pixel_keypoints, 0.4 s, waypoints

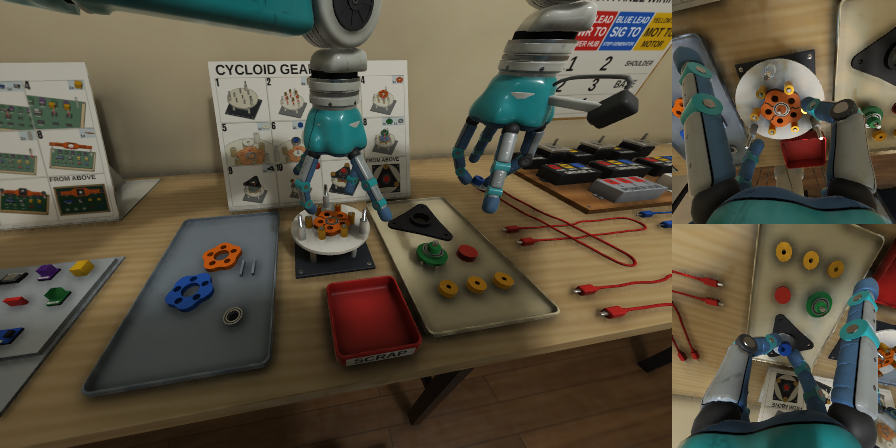R 210 -67 326, -1 78 62, -94 -23 27, 14, tips 0 -13 124, 87 0 116, 0 15 124, -79 0 120. L -3 -45 350, -1 78 62, 72 -43 55, 64, tips 0 33 123, 93 0 111, 0 -45 123, -96 0 109. Base. Head -10 38. Camera 286, 0 -79 -62

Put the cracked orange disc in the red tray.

R685285501649432507634428495t500507496i499500500m500491496r500500500 L498381591514474565481503580t500500500i503500497m500500500r500500500 B500500500
